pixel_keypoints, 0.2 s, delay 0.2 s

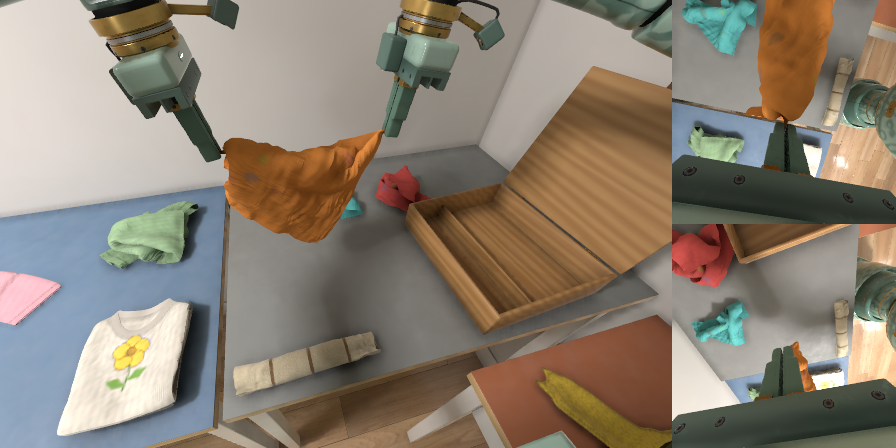R 85 -149 408, -17 72 68, 24 70 -68, 1. L -170 -101 359, 17 67 73, 24 69 -68, 3. Base. Head -14 46. Camera 503, 0 -70 -72

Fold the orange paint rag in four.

R574213477550353484554360491 L341232497378397488380382497 B500500500 E501500
